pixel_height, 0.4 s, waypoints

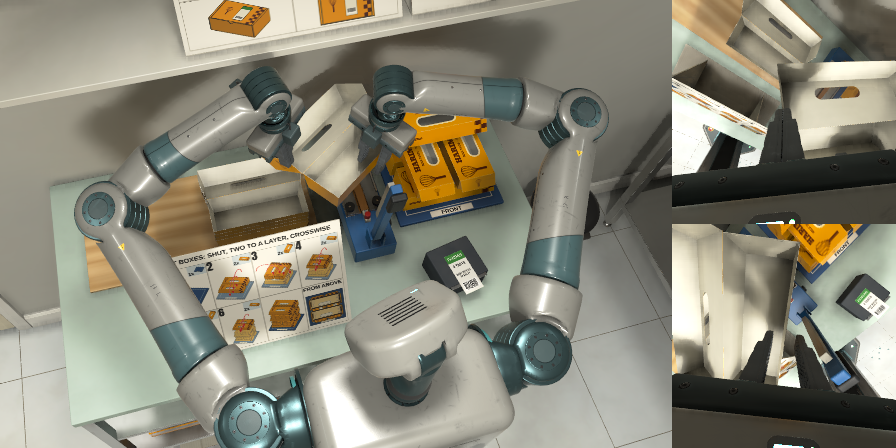R 115 1187 796, -7 99 7, 78 10 -62, 34. L -64 1162 780, 10 99 13, 51 -16 84, 0. Base. Camera 1578, 3 88 48, 100 -3 0

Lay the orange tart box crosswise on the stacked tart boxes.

R370163380 L285159416500500500500 B500500500
